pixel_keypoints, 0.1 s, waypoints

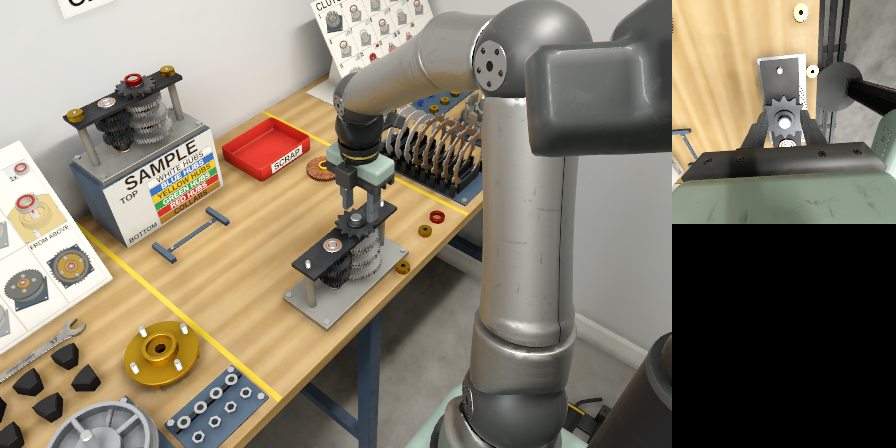R 43 -28 978, 4 71 70, 75 44 -49, 46. Base. Camera 816, -3 -72 -70

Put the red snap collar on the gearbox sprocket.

R534370515518439515549464513 B500500500
